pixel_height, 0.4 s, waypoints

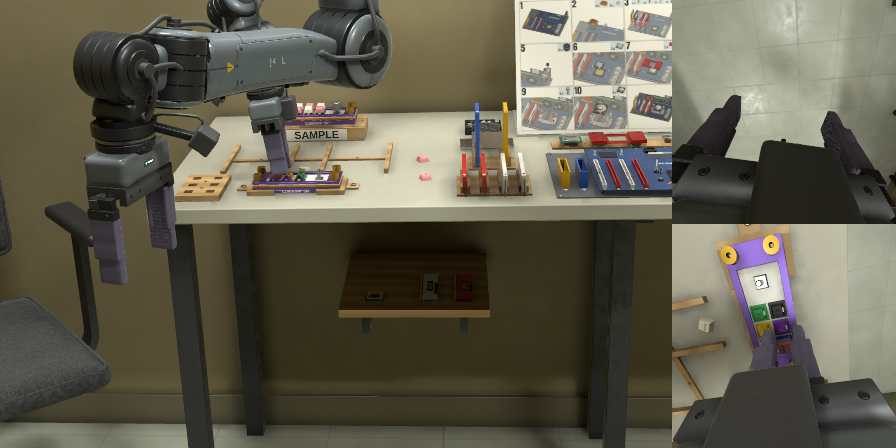R -122 568 1829, 13 99 -2, -12 0 -99, 21. L -236 447 1134, 0 100 0, 37 0 93, 94. Base. Camera 616, -2 35 94, 100 5 0

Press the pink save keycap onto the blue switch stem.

R278165051500500500500 L138253170 B500500500
